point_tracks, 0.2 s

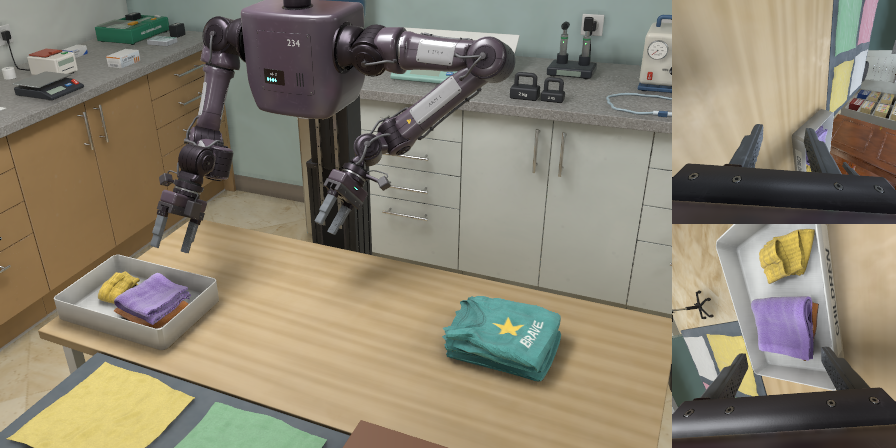R -387 49 1715, -28 96 -1, 51 16 85, 90. L -21 0 1744, -48 87 -15, -50 -40 -77, 50. Base. Camera 985, -5 -88 -47
0: (184.8, 195.0, 1.716)
1: (153.4, 240.8, 1.669)
2: (186.2, 246.9, 1.762)
10: (350.0, 180.1, 1.761)
11: (318.6, 217.2, 1.717)
12: (333.4, 229.0, 1.770)
base: (0.000, 0.000, 0.000)

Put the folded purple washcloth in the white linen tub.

0: (192.8, 191.4, 1.729)
1: (160.0, 234.9, 1.676)
2: (191.6, 243.9, 1.769)
10: (349.9, 180.2, 1.761)
11: (318.5, 217.4, 1.717)
12: (333.4, 229.2, 1.770)
